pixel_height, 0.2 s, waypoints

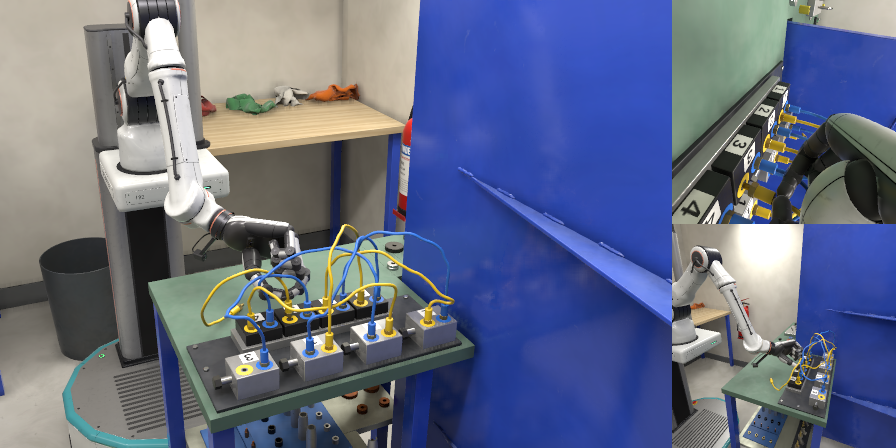R -79 680 1158, 38 47 -80, 90 0 43, 0, tips 25 55 156, 27 73 158, 9 64 88, -14 62 79, -32 59 72. Base. Camera 787, 1 41 91, 100 -2 0

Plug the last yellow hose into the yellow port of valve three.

R290299102t501515492i503486491m500500500r500500500l501500500 B500500500
